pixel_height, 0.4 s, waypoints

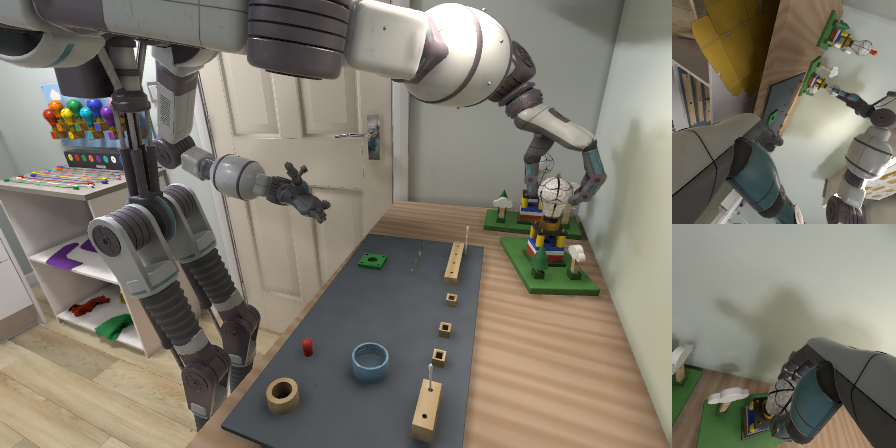R 416 245 655, 1 100 0, 72 0 -70, 52, tips 21 21 153, 34 93 154, 9 94 154. L -96 269 869, 10 -62 -77, -60 -66 45, 119, tips 21 14 152, 30 -130 154, 6 -130 154. Base. Camera 415, -3 40 92, 100 7 0

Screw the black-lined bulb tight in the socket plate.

R555190170499526501485t501512499i499494499m500494498 L306187146t500500500 B500500500
